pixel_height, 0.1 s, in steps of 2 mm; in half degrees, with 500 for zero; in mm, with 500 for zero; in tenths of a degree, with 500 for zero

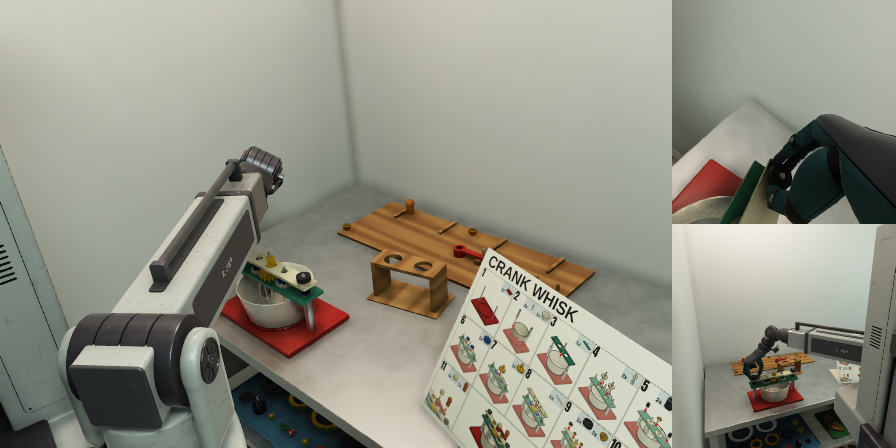R -290 694 1263, 0 100 -1, -67 1 75, 23, tips 15 27 122, 24 64 123, 7 66 123, -8 31 78, -18 32 70. Base. Camera 1701, -5 47 88, 99 11 0

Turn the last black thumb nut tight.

R239242504500539500482t505536484i497482495m499482492r500499496l502499496 B500500500
